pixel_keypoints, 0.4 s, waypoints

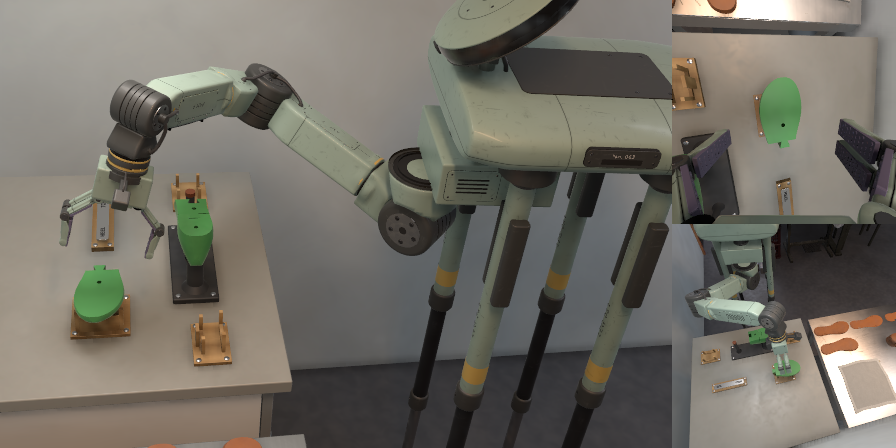R -365 38 1477, -31 85 42, -94 -21 -26, 120. Base. Camera 1072, 9 -81 -58

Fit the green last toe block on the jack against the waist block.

R260493511306592507219589521
